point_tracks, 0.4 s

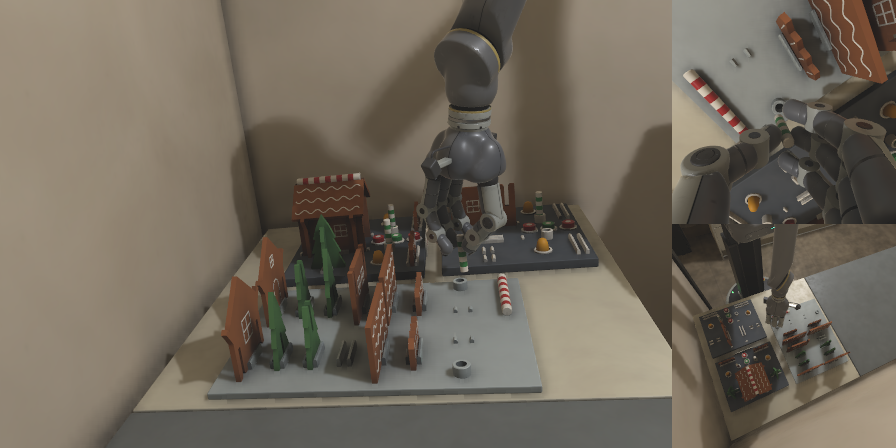R 194 20 1012, 3 91 41, -70 -28 66, 7, tips 0 -14 176, 30 7 177, 0 16 179, -30 5 176. Base. Camera 446, -13 -94 -30
0: (465.8, 161.8, 0.962)
1: (468.9, 238.8, 1.003)
2: (454.3, 233.6, 1.020)
3: (0.000, -0.014, 0.176)
4: (0.030, 0.007, 0.177)
5: (0.000, 0.016, 0.179)
6: (-0.030, 0.005, 0.176)
base: (0.000, 0.000, 0.000)

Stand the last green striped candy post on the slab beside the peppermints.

0: (492.2, 137.7, 0.998)
1: (492.8, 213.0, 1.038)
2: (480.5, 210.9, 1.047)
3: (0.000, -0.008, 0.173)
4: (0.030, 0.008, 0.177)
5: (0.000, 0.007, 0.176)
6: (-0.030, 0.006, 0.177)
